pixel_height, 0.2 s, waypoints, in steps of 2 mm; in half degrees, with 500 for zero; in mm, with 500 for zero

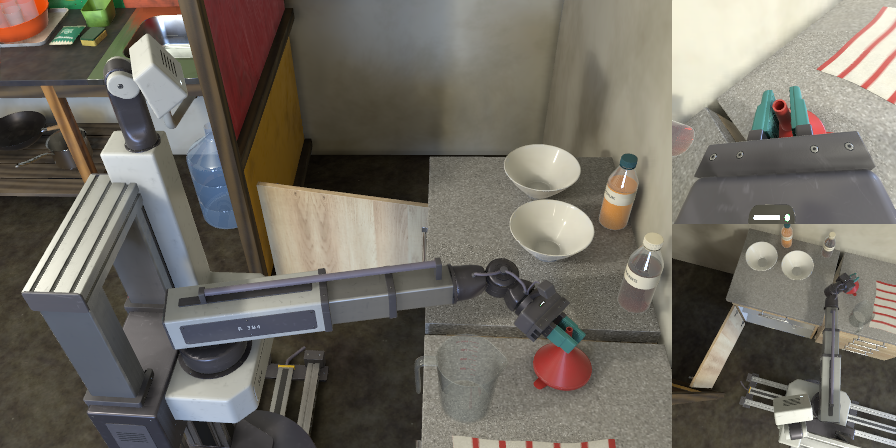R 365 1117 802, 66 27 -70, -73 0 -69, 17. Camera 2040, -6 69 72, 100 9 0

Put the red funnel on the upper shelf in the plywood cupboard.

R565329470491500493483
